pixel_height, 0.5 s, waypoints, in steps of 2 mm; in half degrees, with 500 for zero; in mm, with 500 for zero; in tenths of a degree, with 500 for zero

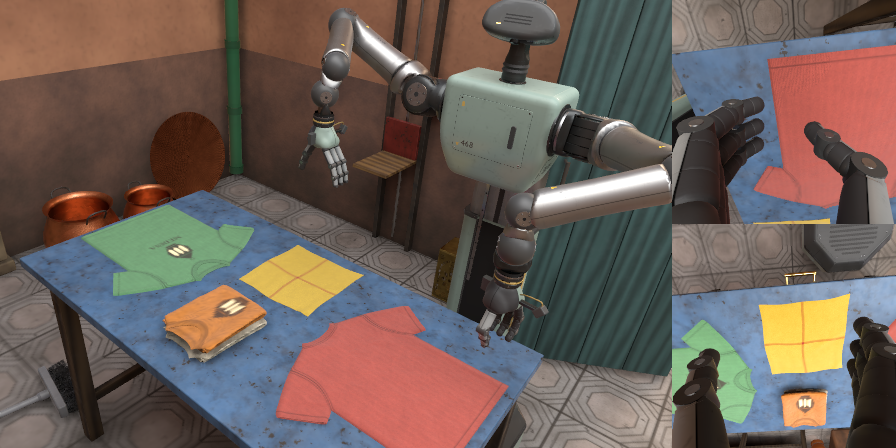R -5 636 1457, 0 100 0, 77 0 -63, 126, tips 0 -75 145, 23 74 147, 0 74 147, -23 74 147. L 401 778 931, 1 100 0, -76 1 -65, 39, tips 0 30 145, 23 -28 147, 0 -27 147, -23 -27 147. Base. Camera 1716, 3 48 87, 100 -6 0

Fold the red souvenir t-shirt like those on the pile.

R321174537497500497500 L496365428499481500501t500500500i500500500m500500500r500500500 B500500500
